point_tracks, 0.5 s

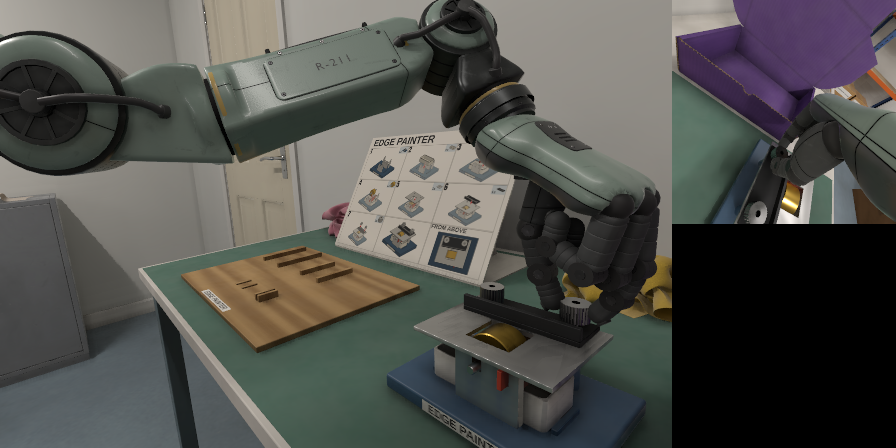R 212 66 332, 5 98 22, 59 14 -79, 7, tips 20 38 148, 21 75 149, 9 53 76, -13 51 67. Camera 251, -7 -98 -20
0: (587.7, 160.4, 0.306)
1: (558.5, 293.4, 0.343)
2: (592.4, 302.7, 0.322)
3: (0.020, 0.038, 0.148)
4: (0.021, 0.075, 0.149)
5: (0.009, 0.053, 0.076)
6: (-0.013, 0.051, 0.067)

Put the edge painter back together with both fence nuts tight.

0: (587.4, 163.7, 0.307)
1: (556.4, 295.6, 0.345)
2: (594.7, 306.3, 0.321)
3: (0.019, 0.033, 0.148)
4: (0.022, 0.079, 0.149)
5: (0.009, 0.053, 0.078)
6: (-0.013, 0.050, 0.070)
